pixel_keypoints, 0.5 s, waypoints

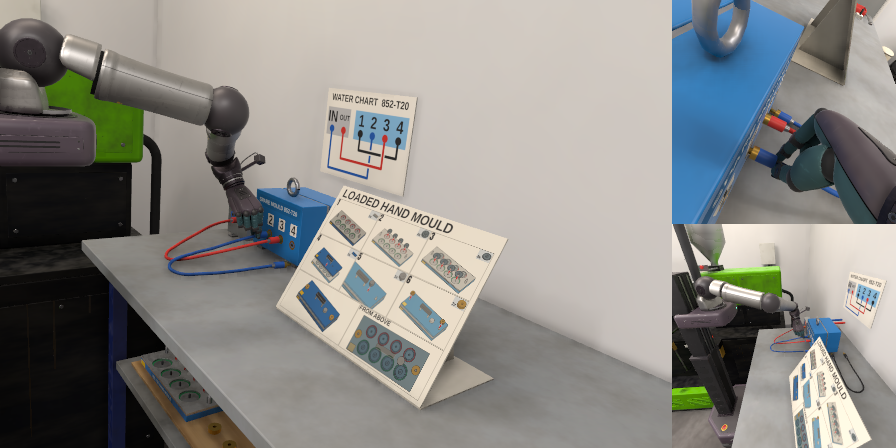R -217 25 1444, 8 89 44, 58 31 -75, 0, tips 14 35 125, 16 53 126, 7 45 63, -10 43 56, -22 42 51. Base. Camera 464, 11 -96 -24

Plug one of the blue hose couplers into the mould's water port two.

R418451509423509509427512509t506542478i509459475m500500500r500500500l501500500 B501500499
